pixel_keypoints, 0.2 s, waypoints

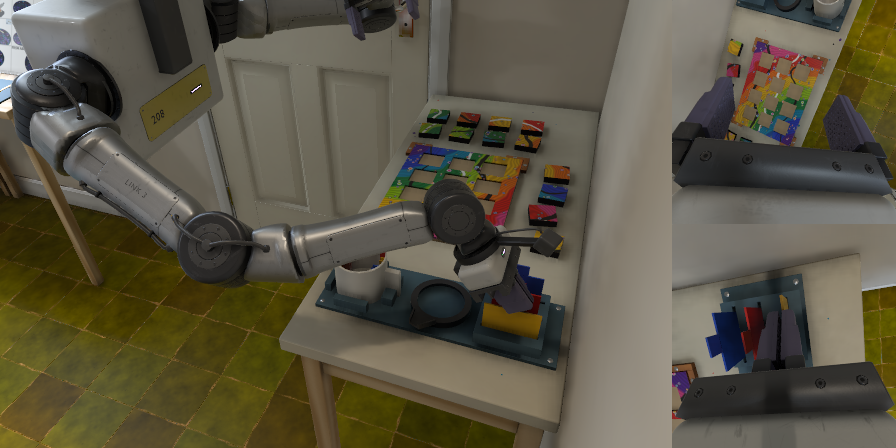R 261 111 793, 60 74 30, -40 60 -70, 2. L 87 -361 977, 21 97 -6, -88 22 41, 94. Base. Camera 697, -8 -78 -62

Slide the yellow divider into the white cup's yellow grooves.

R636512490681598489678611492
